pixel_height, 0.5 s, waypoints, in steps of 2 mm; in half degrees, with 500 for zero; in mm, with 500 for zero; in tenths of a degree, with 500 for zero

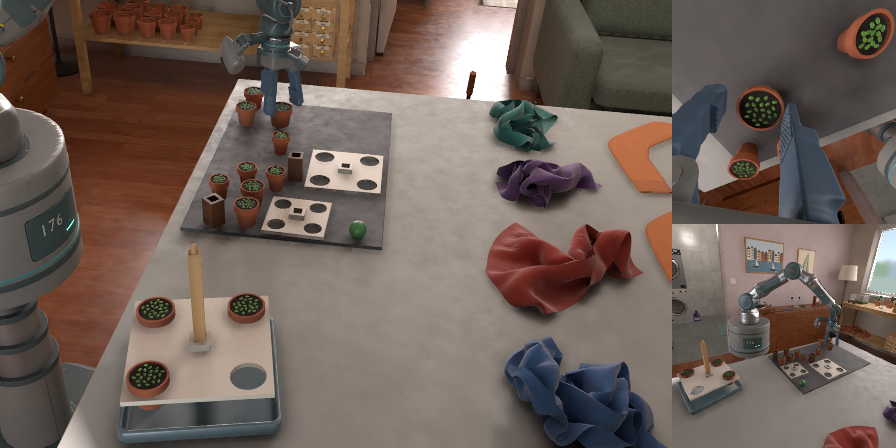R -108 774 1557, -6 100 -6, -73 -8 -68, 66. Base. Camera 1679, 3 57 82, 100 -5 0

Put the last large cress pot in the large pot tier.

R271109451500500500477
